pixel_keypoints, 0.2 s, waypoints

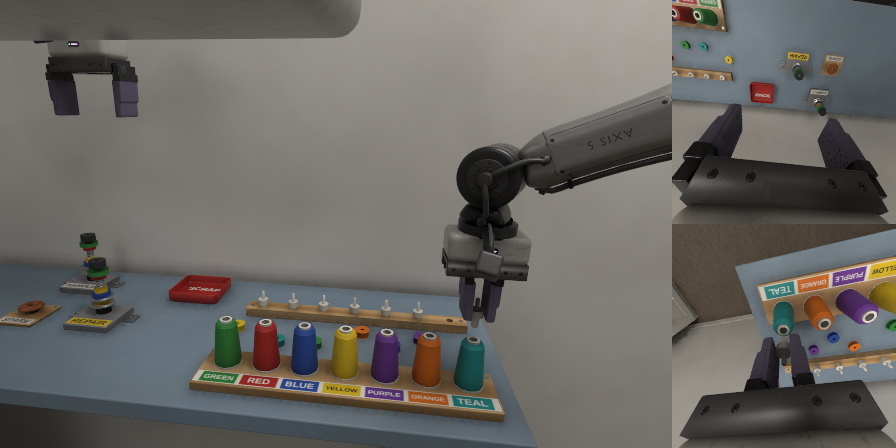R 184 108 540, -2 96 27, -99 -6 11, 17. L -365 -176 629, -2 96 27, -98 -8 19, 94. Base. Camera 378, 2 -96 -27

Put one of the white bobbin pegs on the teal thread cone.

R650496501651628502627625500 L250198500 B500500500
